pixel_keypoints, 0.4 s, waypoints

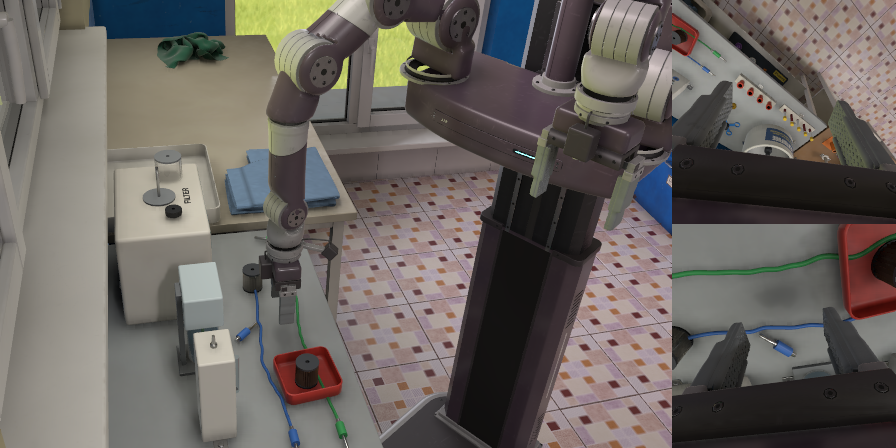R -106 158 1432, -7 83 55, 25 55 -80, 72. L 307 -29 930, -6 83 56, 73 42 -54, 94. Base. Camera 1019, 6 -83 -55

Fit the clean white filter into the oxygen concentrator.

R418482583415534578422572582 L761337501779492501698439501 B500500500
